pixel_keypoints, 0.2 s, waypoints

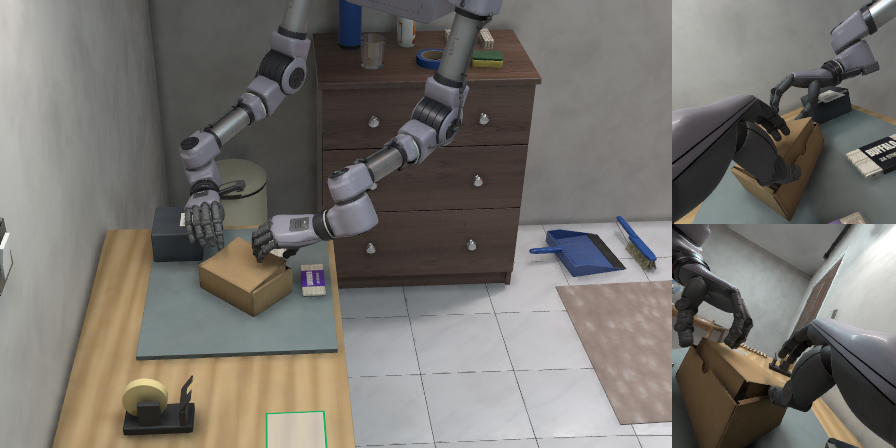R -253 41 2083, 22 94 -27, -4 -26 -96, 45, tips 15 19 123, 23 78 125, 5 79 125, -14 79 122, -35 79 110. L -133 53 2068, -42 58 70, 91 30 29, 46, tips 15 -16 125, 23 -76 125, 5 -77 125, -13 -77 122, -34 -77 110. Base. Camera 1261, 0 -84 -54

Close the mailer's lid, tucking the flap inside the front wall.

R373450501386534502380522499t499492501i500500500m500499500r500500500l500500500 L459488501450544501424532502t500499500i500500500m500500500r500500500l500500500
